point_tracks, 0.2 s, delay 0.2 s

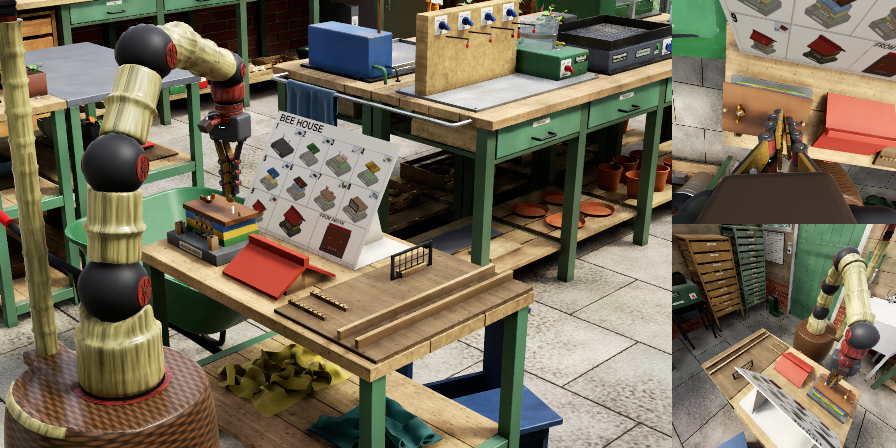R -242 -87 2399, 1 93 36, 83 20 -53, 2. Base. Camera 952, -1 -93 -37
0: (229.1, 136.3, 2.355)
1: (227.8, 185.0, 2.404)
2: (235.1, 186.7, 2.393)
base: (0.000, 0.000, 0.000)

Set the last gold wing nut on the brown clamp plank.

0: (229.5, 137.2, 2.352)
1: (228.5, 185.9, 2.401)
2: (235.1, 187.5, 2.390)
